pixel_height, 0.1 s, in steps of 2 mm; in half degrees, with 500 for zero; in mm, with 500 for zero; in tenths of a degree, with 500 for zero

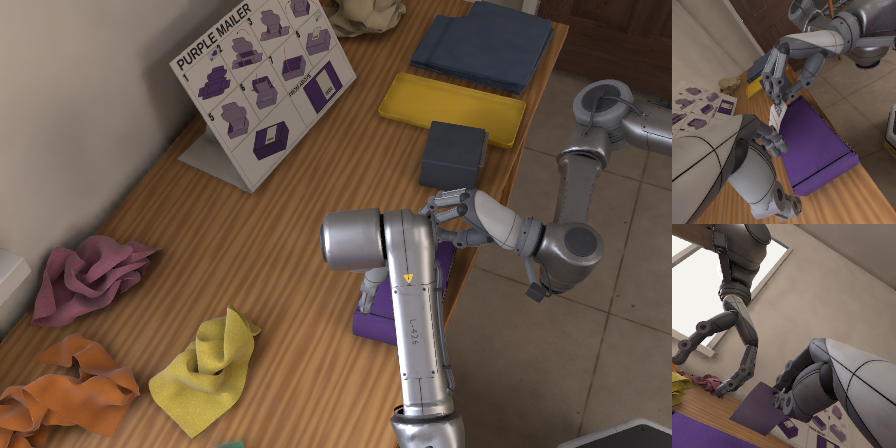R 139 887 727, -81 53 25, -47 -84 26, 0, tips 17 43 133, 25 54 135, 7 56 134, -11 53 130. L 54 915 630, -3 99 -11, -27 -12 -96, 65, tips 12 -10 134, 25 -91 136, 6 -92 135, -11 -92 132. Base. Camera 1832, -1 77 64, 100 1 0

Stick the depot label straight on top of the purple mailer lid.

R425230469501498500500t496512495i498491496m500495498r500500500 L375287458500500500499t500500500m501501500r500500500 B500500500
